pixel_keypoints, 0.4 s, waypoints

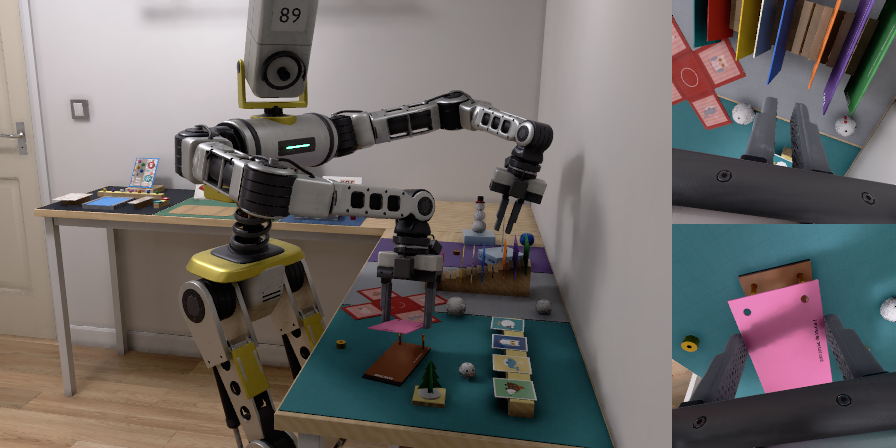R 129 175 1154, -6 100 0, 91 6 -42, 69. L 374 6 1402, -25 93 27, 95 29 -13, 14. Base. Camera 512, 0 -97 -24

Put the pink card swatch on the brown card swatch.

R575552489547644487588655490 L686428535688506532673503534 B500500500
